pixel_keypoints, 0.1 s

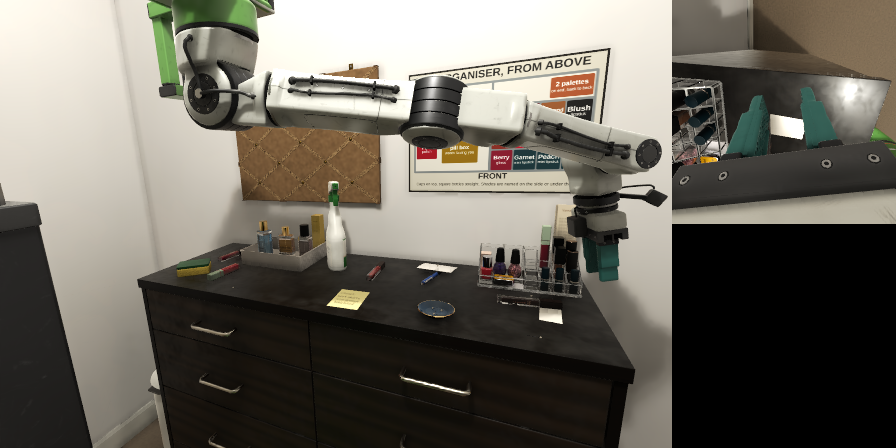R 519 90 663, 22 96 18, -18 22 -96, 36. Base. Camera 361, -5 -98 -22

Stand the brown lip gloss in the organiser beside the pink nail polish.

R738477554730556553738569560 B500500500
